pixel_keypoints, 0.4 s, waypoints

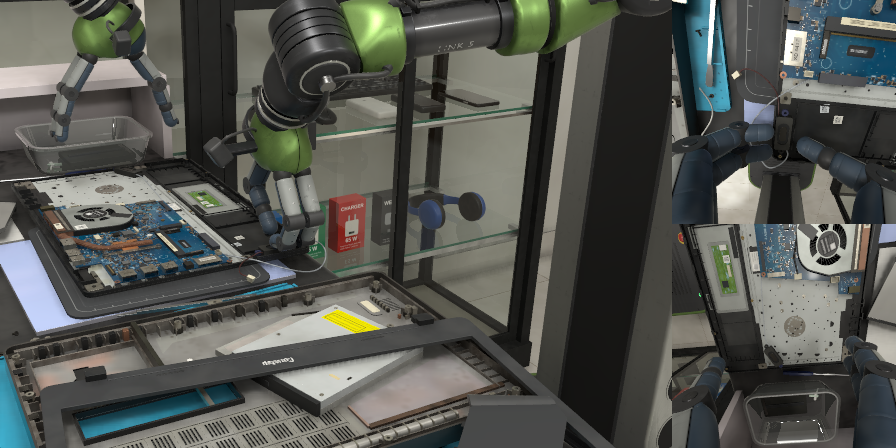R -288 -134 1082, -2 93 37, -86 17 -49, 126, tips 0 -75 146, 12 74 147, -12 74 147. L -63 19 913, -3 93 37, -52 -33 79, 22, tips 0 21 129, 12 -18 130, -12 -18 130. Camera 378, 3 -93 -37

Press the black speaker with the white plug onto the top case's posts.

R274208500 L435364510426510512445531508t500500500i500499501m500499501
